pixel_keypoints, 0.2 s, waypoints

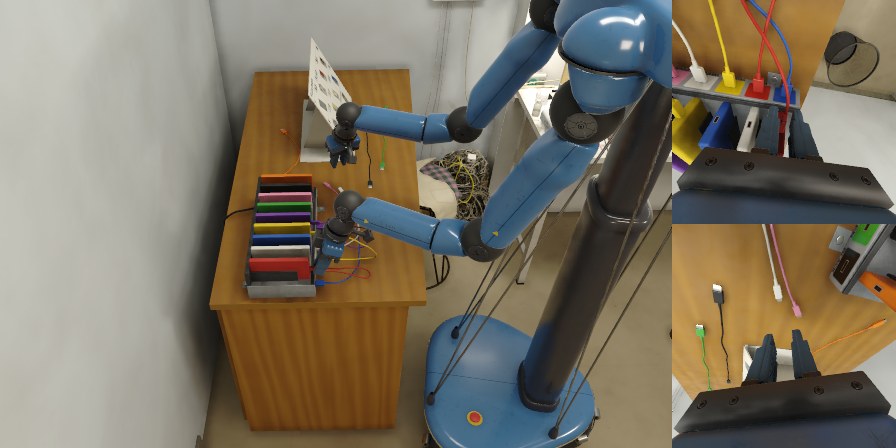R 7 -198 1760, -14 48 87, -90 30 -31, 23. L -43 112 1455, -33 69 64, 1 68 -73, 18. Base. Camera 1915, -1 -73 -68

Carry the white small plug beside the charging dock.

R507371500506404499497407501 L499508491484563492484547492 B500500500
